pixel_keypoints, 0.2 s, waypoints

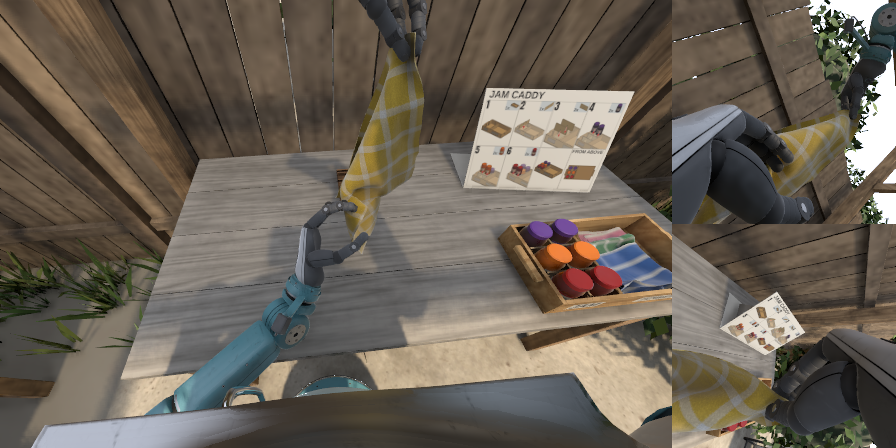R 85 -218 297, 44 79 43, 64 -61 46, 0, tips 14 40 124, 22 49 125, 6 51 127. L 31 -1 405, 85 -44 -28, 36 89 -29, 40, tips 15 -19 124, 21 -74 125, 4 -75 125. Base. Camera 1394, 0 -60 -80

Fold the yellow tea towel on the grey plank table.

R530096501563239502572232502t505533483i496477488m499486492 L459550482519504495499467490t500502500i500500500m500500500 B500500500
